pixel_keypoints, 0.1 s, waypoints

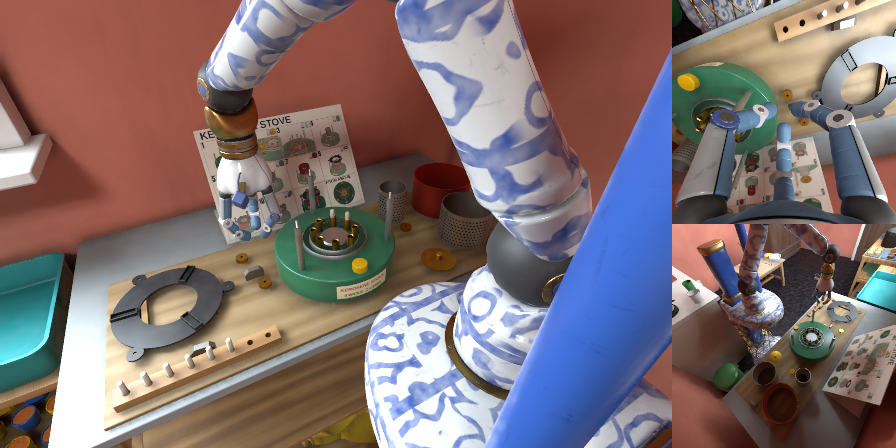R -146 9 644, 3 81 58, -94 -18 30, 20, tips 0 -18 146, 16 9 146, -16 9 147. Base. Camera 1366, -3 -81 -58

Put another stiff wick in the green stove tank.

R373481390401573407377571397t500500500i501500500m500500500 B500500500
